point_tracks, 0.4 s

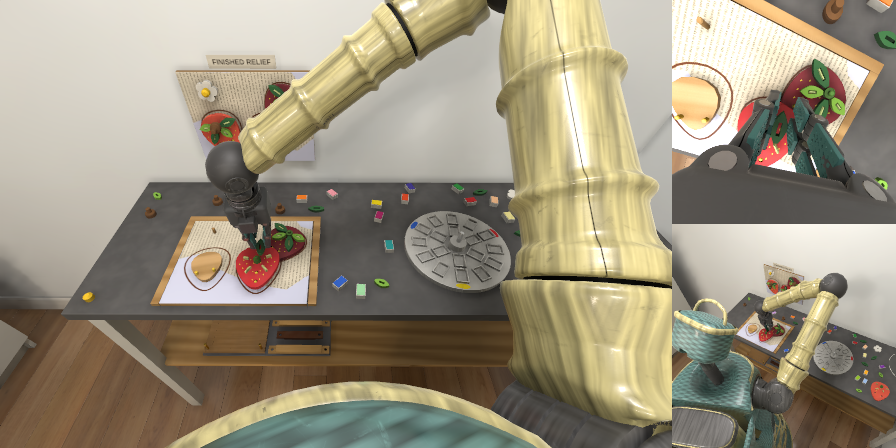R -177 27 717, -2 53 85, 99 -8 7, 20. Base. Head -22 46. Camera 612, 0 -69 -72
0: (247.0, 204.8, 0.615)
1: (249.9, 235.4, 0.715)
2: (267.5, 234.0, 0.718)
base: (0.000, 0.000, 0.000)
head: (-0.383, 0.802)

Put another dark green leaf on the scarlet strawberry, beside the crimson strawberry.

0: (244.3, 202.4, 0.623)
1: (248.8, 232.9, 0.724)
2: (263.6, 231.8, 0.726)
head: (-0.381, 0.802)
